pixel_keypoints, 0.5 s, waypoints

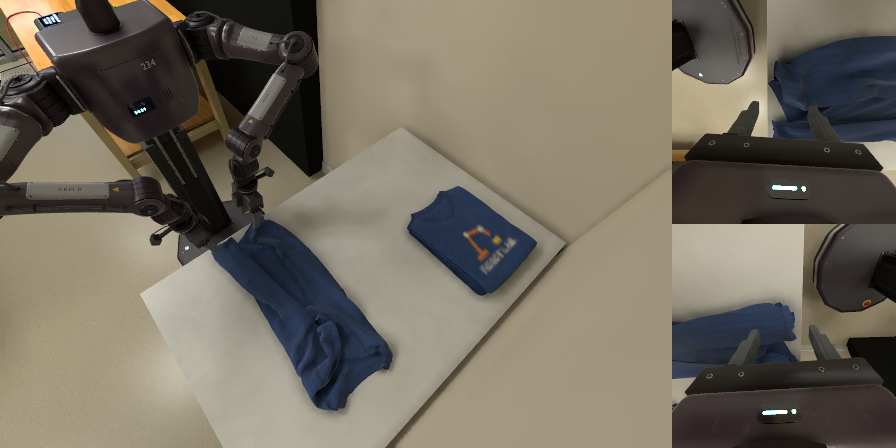R -395 57 995, 20 45 87, -65 -60 46, 70. L -286 -24 1047, -12 68 72, 66 60 -46, 70. Base. Camera 942, 0 -54 -84

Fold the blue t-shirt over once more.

R358509524386545524373521519 L411454524422504523409483519 B500500500
